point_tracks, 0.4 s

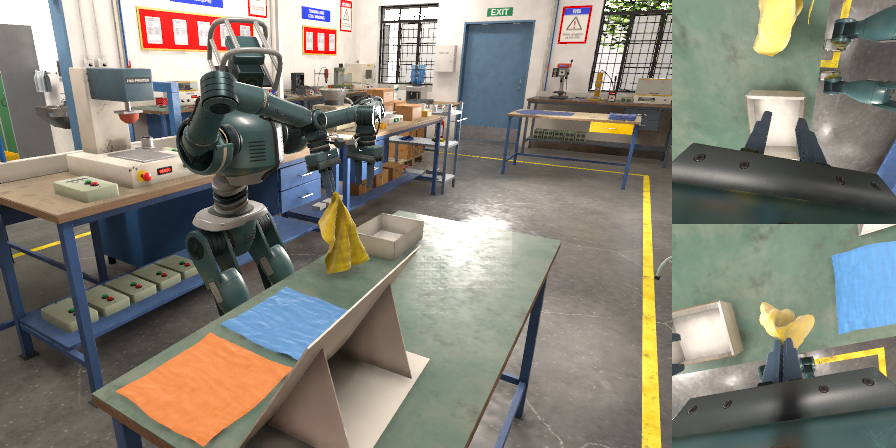R -15 -94 1350, 24 95 18, -52 28 -80, 2. L 89 -133 1466, -1 94 34, -72 -24 65, 34. Base. Camera 621, 1 -94 -33
0: (320.0, 150.8, 1.328)
1: (331.9, 190.1, 1.359)
2: (327.9, 191.8, 1.341)
10: (364.1, 143.7, 1.426)
11: (356.6, 179.7, 1.484)
12: (369.6, 182.8, 1.448)
base: (0.000, 0.000, 0.000)

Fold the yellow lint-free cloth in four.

0: (334.8, 163.6, 1.315)
1: (349.1, 202.5, 1.341)
2: (345.2, 204.4, 1.322)
10: (354.7, 157.5, 1.454)
11: (346.6, 192.5, 1.510)
12: (360.8, 195.4, 1.481)
